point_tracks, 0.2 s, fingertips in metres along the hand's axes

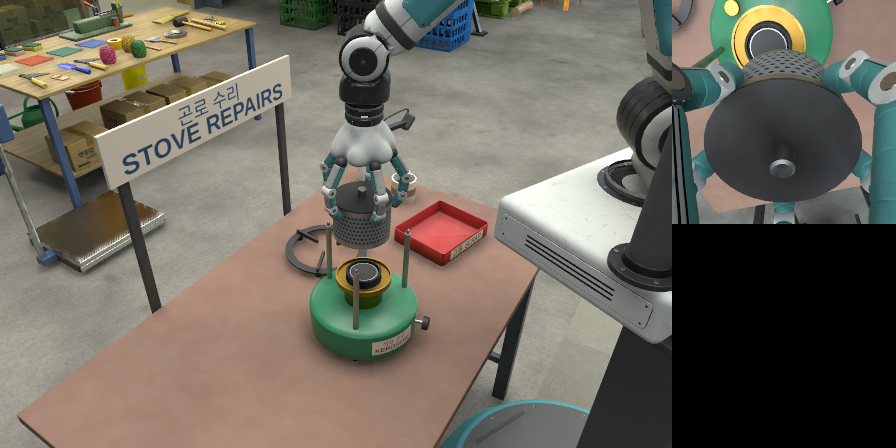R 45 -39 932, 1 82 57, -26 55 -79, 94, tips 0 -55 146, 51 -17 147, 32 44 146, -32 45 146, -53 -17 146. Base. Camera 1476, -2 -83 -56
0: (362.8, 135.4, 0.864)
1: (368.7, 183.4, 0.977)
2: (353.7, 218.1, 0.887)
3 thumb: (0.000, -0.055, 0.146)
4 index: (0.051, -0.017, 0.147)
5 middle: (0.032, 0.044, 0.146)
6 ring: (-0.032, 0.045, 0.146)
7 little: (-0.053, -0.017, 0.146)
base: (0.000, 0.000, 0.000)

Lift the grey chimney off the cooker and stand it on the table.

0: (358.2, 130.9, 0.814)
1: (365.4, 184.9, 0.920)
2: (348.6, 215.9, 0.843)
3 thumb: (0.000, -0.041, 0.144)
4 index: (0.029, -0.007, 0.142)
5 middle: (0.017, 0.025, 0.141)
6 ring: (-0.018, 0.024, 0.141)
7 little: (-0.031, -0.008, 0.142)
